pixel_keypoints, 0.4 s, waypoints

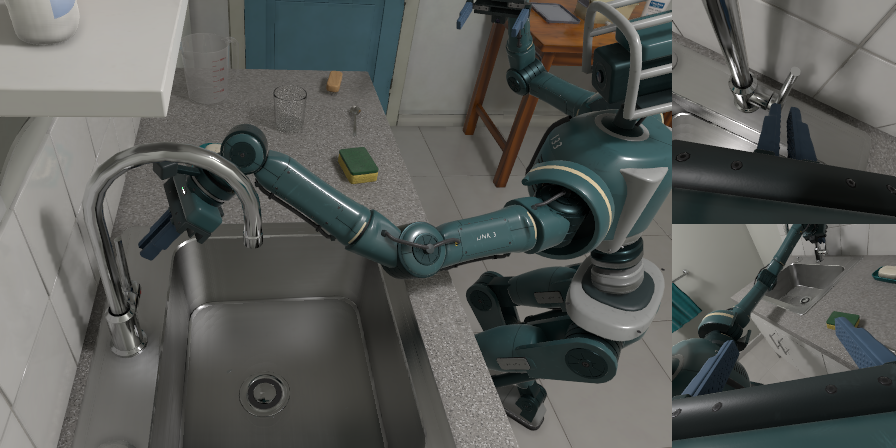R 328 -429 1150, -47 75 -46, -87 -28 41, 110. L -276 34 787, -71 67 21, -39 -62 68, 9. Camera 1608, 9 -75 -66

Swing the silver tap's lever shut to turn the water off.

R667159500 L416426521357481544369535495
